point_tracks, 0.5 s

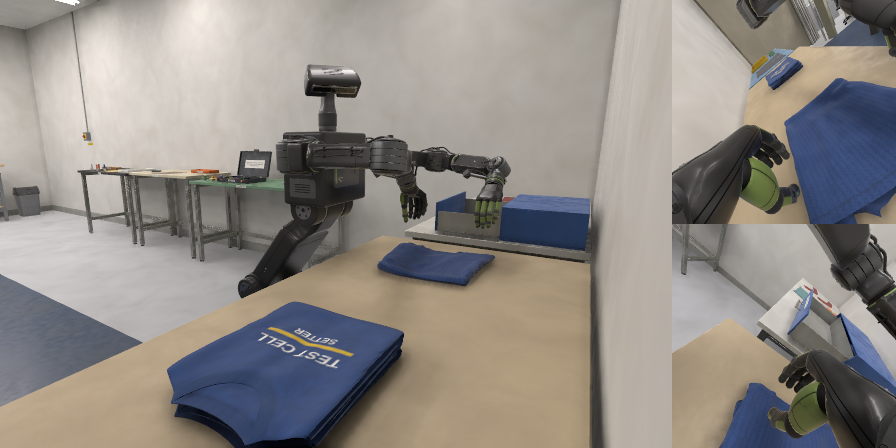R 266 -26 1401, 3 96 27, 54 -24 81, 37, tips 15 21 124, 21 73 125, 4 73 125, -12 72 122, -28 75 109. L 488 -2 1286, -8 99 9, 54 -3 84, 36, tips 15 -21 124, 21 -72 125, 4 -72 126, -13 -73 121, -27 -75 109. Base. Camera 1202, 0 -98 -21
0: (408.8, 183.4, 1.368)
1: (404.9, 217.8, 1.378)
2: (410.9, 214.2, 1.424)
3: (0.015, 0.021, 0.124)
4: (0.021, 0.073, 0.125)
5: (0.004, 0.073, 0.125)
6: (-0.012, 0.072, 0.122)
7: (-0.028, 0.075, 0.109)
10: (484.6, 186.7, 1.276)
11: (482.3, 222.3, 1.310)
12: (478.7, 222.8, 1.262)
13: (0.015, -0.021, 0.124)
14: (0.021, -0.072, 0.125)
15: (0.004, -0.072, 0.126)
16: (-0.013, -0.073, 0.121)
17: (-0.027, -0.075, 0.109)
base: (0.000, 0.000, 0.000)

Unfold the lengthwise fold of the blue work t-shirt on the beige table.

0: (414.8, 185.1, 1.431)
1: (410.3, 217.9, 1.434)
2: (415.9, 215.4, 1.481)
7: (-0.028, 0.074, 0.109)
10: (490.6, 189.1, 1.341)
11: (487.4, 223.7, 1.365)
12: (484.3, 222.5, 1.317)
14: (0.021, -0.073, 0.125)
16: (-0.013, -0.073, 0.122)
